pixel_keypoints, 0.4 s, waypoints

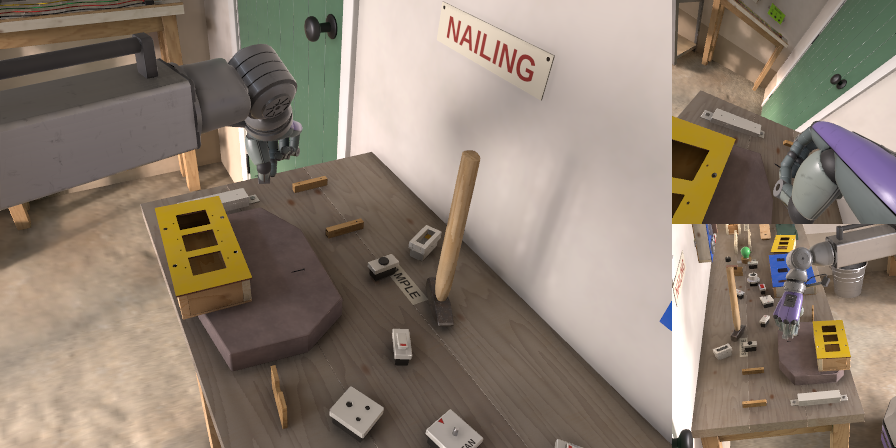R -108 -69 832, -1 80 60, -3 -60 80, 0, tips 17 43 103, 20 51 102, 5 52 105, -8 29 64, -17 31 57. Base. Camera 601, 3 -79 -62

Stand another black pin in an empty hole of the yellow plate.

R403312503425427494429417494t502515489i503486488m500504507r499500499l501500501 B500500500
